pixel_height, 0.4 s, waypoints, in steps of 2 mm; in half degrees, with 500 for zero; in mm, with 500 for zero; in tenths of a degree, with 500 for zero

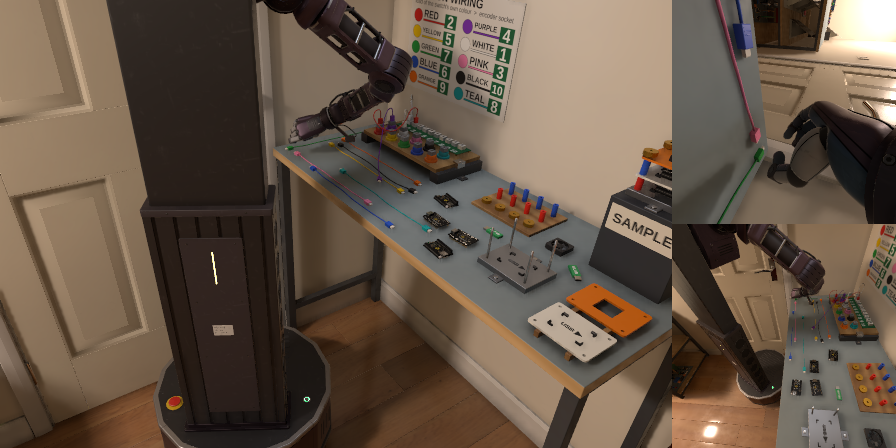R -108 601 1437, -44 64 63, -82 -1 -57, 12, tips 15 22 90, 14 57 92, 5 37 62, -9 34 56, -18 32 50. Base. Camera 1446, 0 53 85, 100 -1 0

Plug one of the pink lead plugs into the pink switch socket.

R295152404500499499500t500500500i500500500m500500500r500500500l500500500 B500500500
